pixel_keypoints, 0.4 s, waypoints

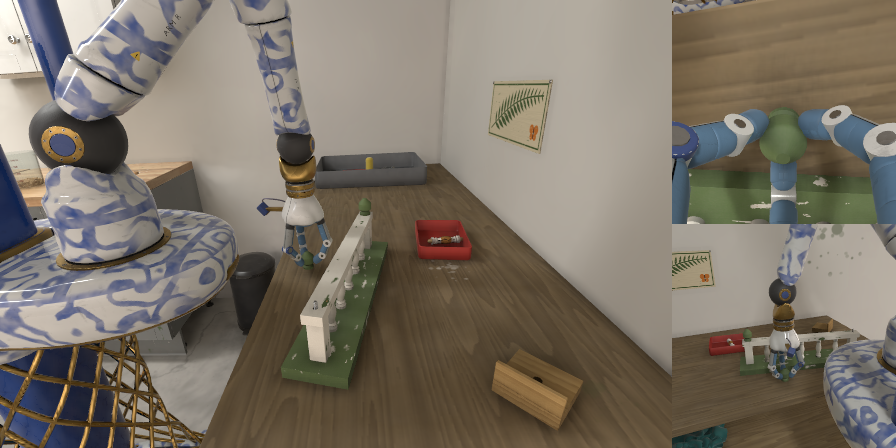R -66 75 761, 5 92 38, 66 -32 68, 24, tips 0 -20 146, 16 9 146, -18 10 146. Base. Camera 391, -6 -92 -38

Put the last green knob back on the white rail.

R461409429464496435469488432t500511495i485492492m515492493 B500500500
